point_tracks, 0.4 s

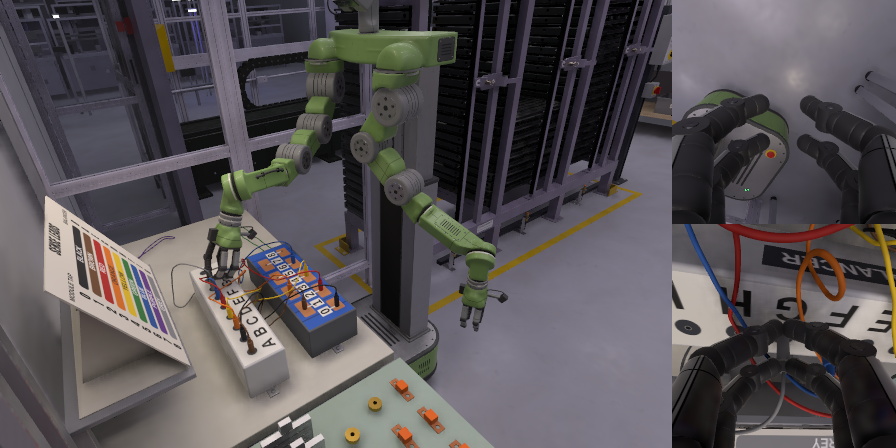R -322 142 1085, -25 95 18, 70 31 -64, 0, tips 19 -7 146, 18 6 146, -18 8 146, -18 -11 146. L 435 313 1270, 6 87 48, -50 45 -74, 24, tips 18 20 146, 18 -20 147, -18 -20 147, -18 20 147. Base. Camera 1586, -6 -87 -49
0: (226.1, 233.3, 1.063)
1: (215.5, 273.3, 1.092)
2: (219.2, 276.2, 1.079)
3: (0.019, -0.007, 0.146)
4: (0.018, 0.006, 0.146)
5: (-0.018, 0.008, 0.146)
6: (-0.018, -0.011, 0.146)
10: (474.8, 291.0, 1.212)
11: (469.2, 324.9, 1.254)
12: (472.4, 316.4, 1.286)
13: (0.018, 0.020, 0.146)
14: (0.018, -0.020, 0.147)
15: (-0.018, -0.020, 0.147)
16: (-0.018, 0.020, 0.147)
base: (0.000, 0.000, 0.000)

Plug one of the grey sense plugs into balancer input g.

0: (222.9, 225.2, 1.075)
1: (218.3, 263.3, 1.123)
2: (224.4, 268.5, 1.095)
3: (0.019, -0.018, 0.146)
4: (0.018, 0.017, 0.146)
5: (-0.018, 0.019, 0.147)
6: (-0.018, -0.018, 0.146)
16: (-0.018, 0.019, 0.147)
